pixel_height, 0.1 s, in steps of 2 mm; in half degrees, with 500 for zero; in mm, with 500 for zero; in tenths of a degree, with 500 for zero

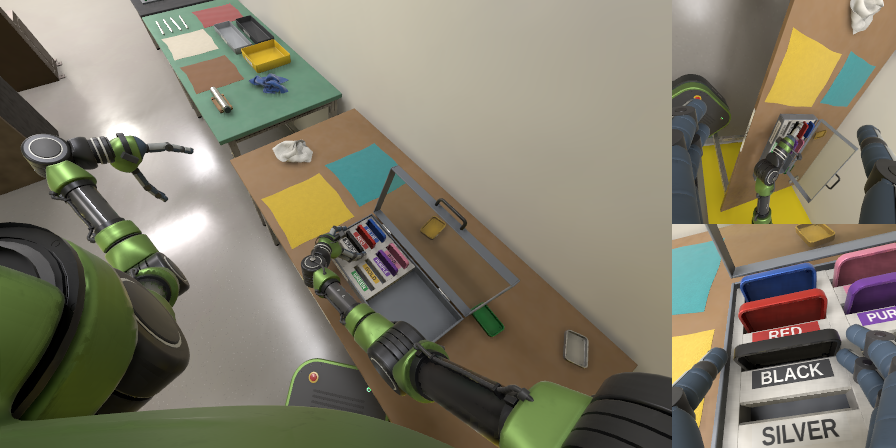R 59 867 466, 69 56 45, 49 8 -87, 100, tips 0 -59 145, 12 61 146, -12 55 147. L -445 567 518, 50 84 21, 53 -49 69, 126, tips 0 75 145, 12 -74 147, -12 -74 147. Base. Camera 1774, 0 85 53, 100 0 0

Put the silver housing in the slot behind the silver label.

R351241453500500500509t500496500i500502500m500507500 L173172603 B500500500
